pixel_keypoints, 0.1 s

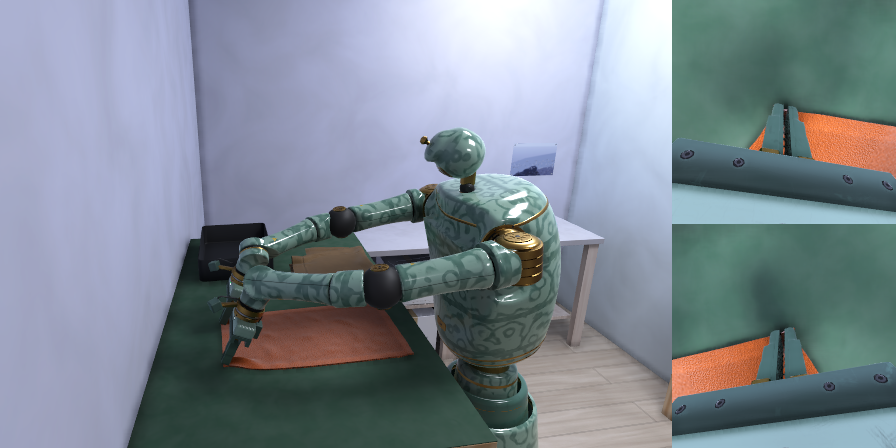R -312 264 1329, -43 88 20, -22 -31 93, 4. L -263 322 1150, -43 88 21, -20 -32 93, 4. Base. Camera 677, 1 -95 -30

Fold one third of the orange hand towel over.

R405586500388643503388638498 L409637501391695501391704501 B500500500
